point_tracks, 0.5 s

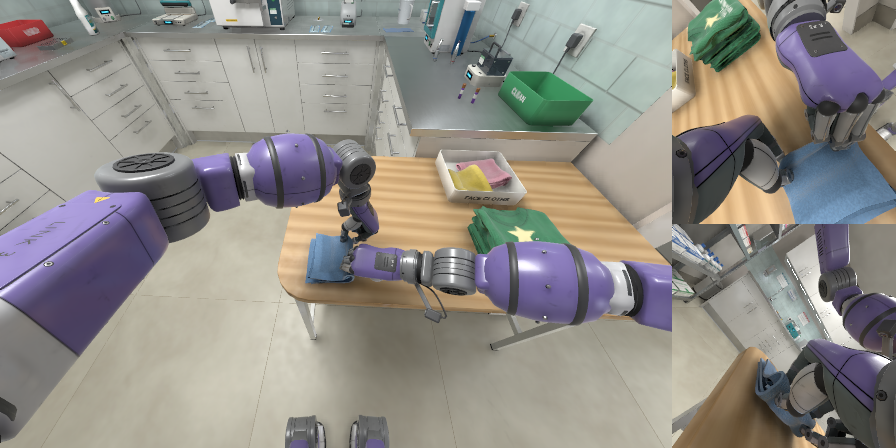R 29 102 524, -43 18 89, -88 -29 -37, 0, tips 15 39 123, 16 56 125, 7 44 63, -11 43 56. L 29 40 573, -47 55 69, -88 -29 -37, 0, tips 15 -38 123, 16 -57 125, 7 -45 63, -10 -44 56. Base. Head 0 52. Camera 1311, 0 -62 -78
0: (378.2, 266.4, 0.417)
1: (351.1, 267.6, 0.527)
2: (343.8, 265.8, 0.520)
3: (0.015, 0.039, 0.123)
4: (0.016, 0.056, 0.125)
5: (0.007, 0.044, 0.063)
6: (-0.011, 0.043, 0.056)
10: (374.2, 211.2, 0.490)
11: (343.0, 237.5, 0.569)
12: (349.8, 239.6, 0.577)
13: (0.015, -0.038, 0.123)
14: (0.016, -0.057, 0.125)
15: (0.007, -0.045, 0.063)
16: (-0.010, -0.044, 0.056)
base: (0.000, 0.000, 0.000)
head: (-0.002, 0.902)

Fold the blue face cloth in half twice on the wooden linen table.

0: (379.2, 267.0, 0.419)
1: (352.1, 268.2, 0.529)
2: (344.7, 266.3, 0.522)
3: (0.016, 0.051, 0.119)
4: (0.018, 0.044, 0.120)
10: (375.2, 212.2, 0.492)
11: (344.0, 238.2, 0.572)
12: (350.8, 240.3, 0.579)
13: (0.017, -0.051, 0.119)
14: (0.018, -0.044, 0.119)
15: (0.007, -0.045, 0.064)
